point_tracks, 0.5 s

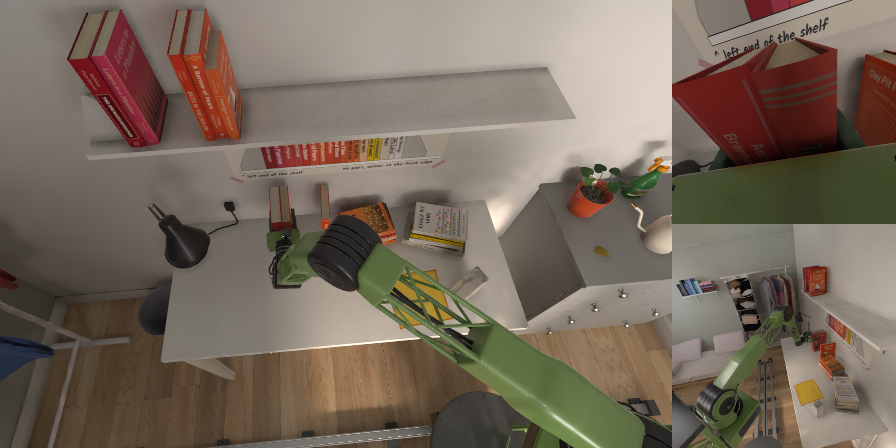R -191 -40 1309, -14 -85 51, 99 -13 5, 65. Base. Camera 2093, -2 -50 -87
0: (283.5, 241.2, 1.247)
1: (269.1, 213.2, 1.306)
2: (293.1, 210.0, 1.311)
base: (0.000, 0.000, 0.000)

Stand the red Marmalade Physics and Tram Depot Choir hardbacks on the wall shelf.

0: (280.0, 246.8, 1.122)
1: (265.7, 215.0, 1.179)
2: (289.2, 211.9, 1.184)
